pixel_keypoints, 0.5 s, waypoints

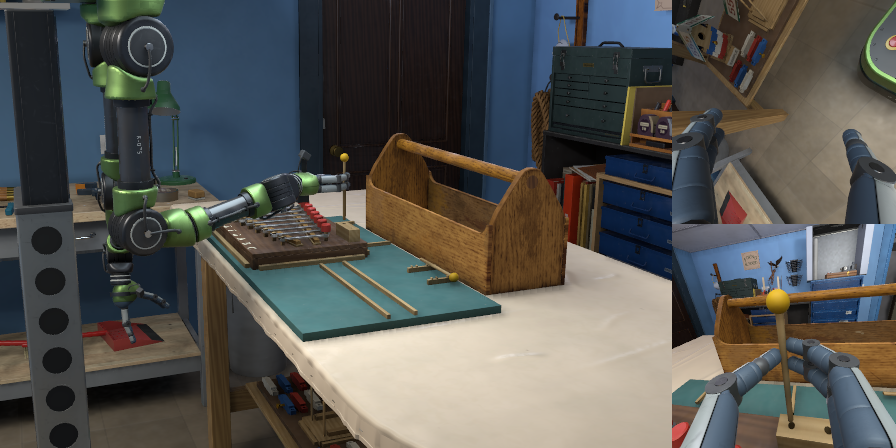R 16 -113 2057, 85 -12 51, 52 20 -83, 3, tips 0 -11 145, 12 10 146, -12 10 146. L -572 297 2459, 50 77 41, -52 64 -57, 126, tips 0 75 145, 12 -74 147, -12 -74 147. Base. Camera 1528, 0 -97 -23

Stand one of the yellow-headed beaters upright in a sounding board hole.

R464447502503440500507442503t500507497i500493497m500494498 L289600500 B500500500
